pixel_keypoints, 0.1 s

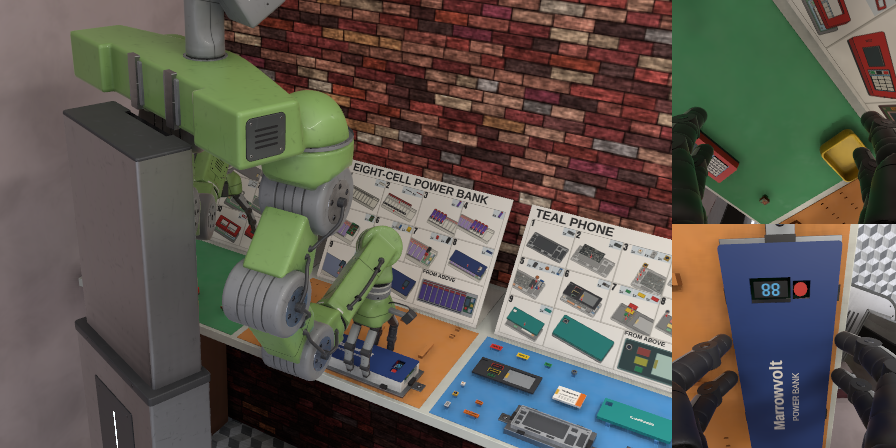R 72 269 1696, -4 89 45, -51 36 -78, 88, tips 19 -52 147, 18 52 147, -18 52 147, -18 -52 146. L -277 6 2026, -4 90 44, 96 -10 27, 126, tips 18 74 147, 18 -74 147, -18 -74 147, -18 74 147. Base. Camera 1029, 4 -89 -45

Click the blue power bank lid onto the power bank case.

R535614500543673496521706503t500510497i500491497m500491498r500510498 L386435500 B500500500
